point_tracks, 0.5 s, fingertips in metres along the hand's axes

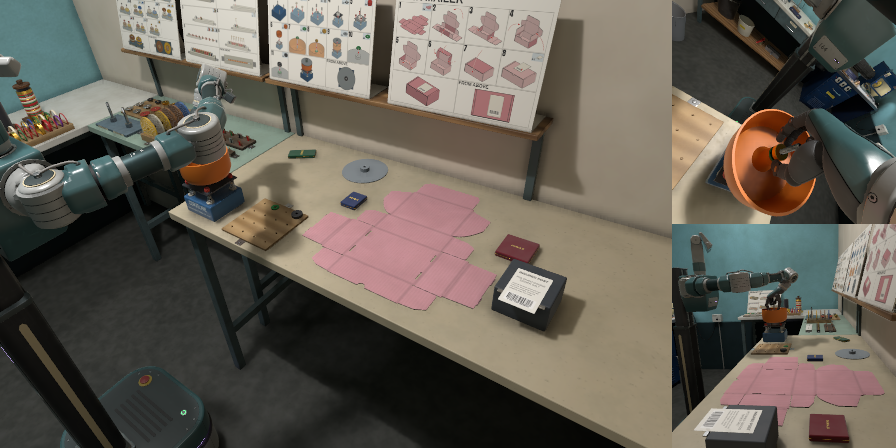R -397 -201 1415, 8 79 60, -66 50 -56, 28, tips 15 25 124, 24 68 125, 6 68 125, -10 40 66, -21 39 60. Base. Camera 834, -9 -80 -60
0: (189.9, 117.4, 1.343)
1: (207.2, 151.7, 1.429)
2: (193.8, 158.5, 1.401)
3 thumb: (0.015, 0.025, 0.124)
4 index: (0.024, 0.068, 0.125)
5 middle: (0.006, 0.068, 0.125)
6 ring: (-0.010, 0.040, 0.066)
7 little: (-0.021, 0.039, 0.060)
base: (0.000, 0.000, 0.000)

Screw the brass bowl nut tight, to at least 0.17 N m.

0: (189.6, 116.4, 1.341)
1: (202.8, 150.2, 1.433)
2: (198.9, 158.2, 1.394)
7 little: (-0.022, 0.039, 0.059)
